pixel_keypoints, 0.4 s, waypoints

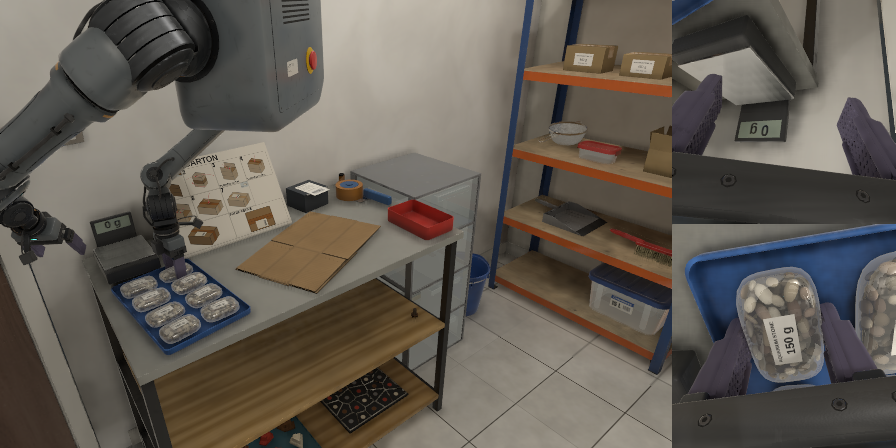R -464 138 1332, 4 90 44, 70 29 -65, 55. L -703 65 1173, 0 48 88, -100 5 -3, 94. Base. Camera 714, -3 -90 -44

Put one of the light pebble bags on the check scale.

R325484481329536479339546484 B500500500
